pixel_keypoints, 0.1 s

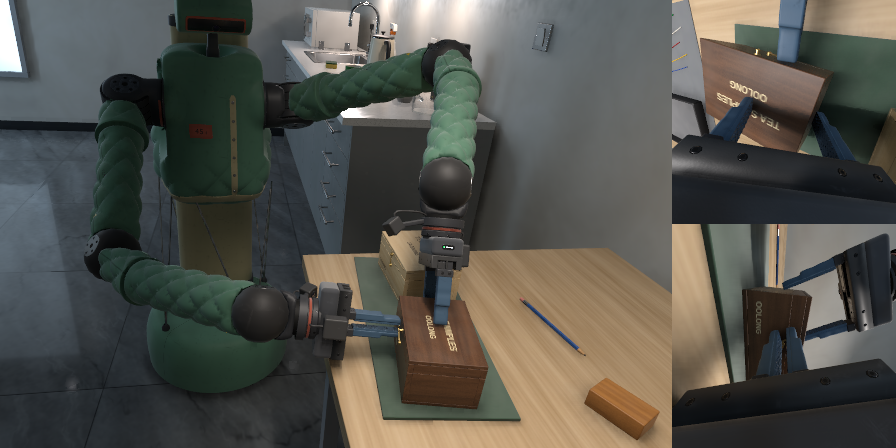R 88 163 780, 99 12 12, 13 -98 -12, 9. L 160 142 792, -9 100 -2, -1 2 100, 78. Camera 538, 8 -90 -43

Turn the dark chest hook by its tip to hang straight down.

R481643493553667498555644504 L602528502590628503602646510
